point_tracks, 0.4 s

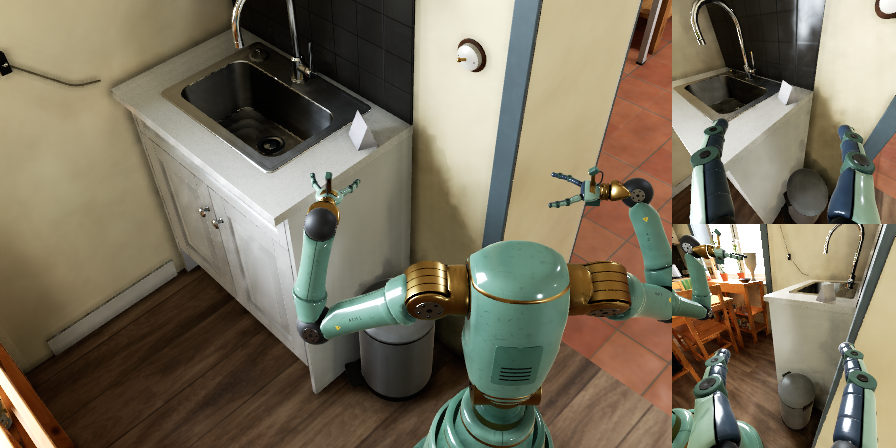R 494 -78 1569, -94 -6 32, 26 -73 63, 83, tips 0 -50 96, 0 49 97. L -3 -98 1515, 16 -57 81, 99 14 -9, 83, tips 0 50 96, 0 -49 97. Camera 2115, -6 -69 -72
0: (610.1, 191.0, 1.530)
1: (551.7, 204.8, 1.536)
2: (554.7, 173.0, 1.601)
3: (0.000, -0.050, 0.096)
4: (0.000, 0.049, 0.097)
10: (324.4, 208.7, 1.418)
11: (357.1, 181.6, 1.510)
12: (310.6, 175.0, 1.520)
13: (0.000, 0.050, 0.096)
14: (0.000, -0.049, 0.097)

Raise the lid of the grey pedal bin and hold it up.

0: (606.4, 204.0, 1.559)
1: (549.1, 217.4, 1.565)
2: (552.1, 185.7, 1.630)
10: (325.8, 222.6, 1.447)
11: (357.8, 195.1, 1.539)
12: (312.1, 188.5, 1.548)
